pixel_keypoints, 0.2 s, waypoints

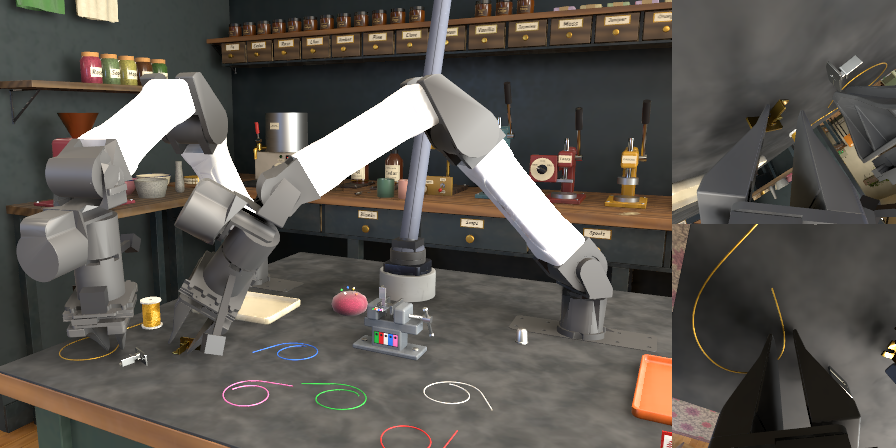R -306 162 825, -1 96 29, 98 -4 17, 17. L -206 158 804, -55 66 51, -82 -53 -21, 25. Camera 1179, 0 -98 -18

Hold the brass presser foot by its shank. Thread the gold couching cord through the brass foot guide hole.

R271551500268674500291671500 L387594498331660499363686501
